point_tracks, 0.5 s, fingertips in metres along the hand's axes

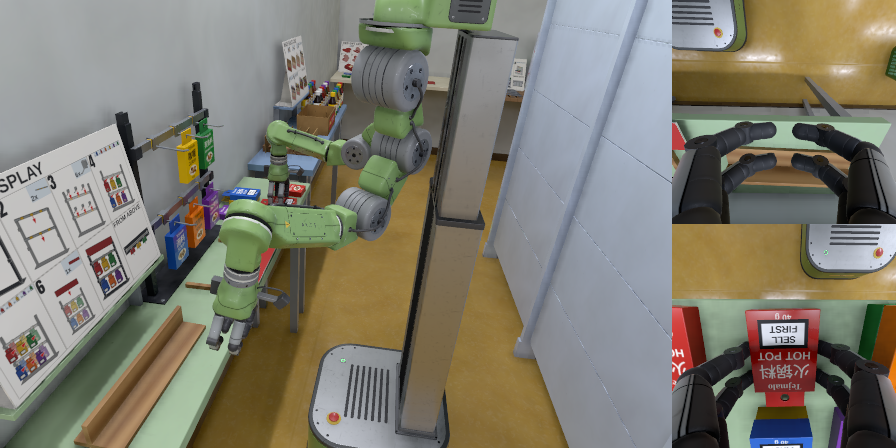R -208 -82 1587, -5 89 46, -10 46 -88, 65, tips 19 -40 146, 18 41 146, -18 41 146, -18 -41 147. L -197 219 818, -22 85 47, -14 45 -88, 15, tips 18 15 130, 18 -15 131, -18 -15 131, -18 16 131. Base. Camera 698, 6 -88 -47
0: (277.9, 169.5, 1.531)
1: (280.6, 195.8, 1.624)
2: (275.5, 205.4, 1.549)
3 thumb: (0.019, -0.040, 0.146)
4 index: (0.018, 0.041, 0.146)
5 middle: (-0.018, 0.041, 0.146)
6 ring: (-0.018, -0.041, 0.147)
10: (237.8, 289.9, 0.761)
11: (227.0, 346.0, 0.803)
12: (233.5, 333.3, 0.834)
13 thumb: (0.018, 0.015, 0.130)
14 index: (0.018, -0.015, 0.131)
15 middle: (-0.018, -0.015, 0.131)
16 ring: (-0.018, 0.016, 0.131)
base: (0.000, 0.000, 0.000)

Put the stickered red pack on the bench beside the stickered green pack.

0: (278.0, 169.8, 1.531)
1: (281.0, 195.4, 1.630)
2: (275.2, 206.4, 1.544)
3 thumb: (0.019, -0.048, 0.146)
4 index: (0.018, 0.048, 0.146)
5 middle: (-0.018, 0.048, 0.146)
6 ring: (-0.018, -0.048, 0.147)
10: (238.0, 290.1, 0.761)
11: (227.2, 346.1, 0.803)
12: (233.6, 333.6, 0.833)
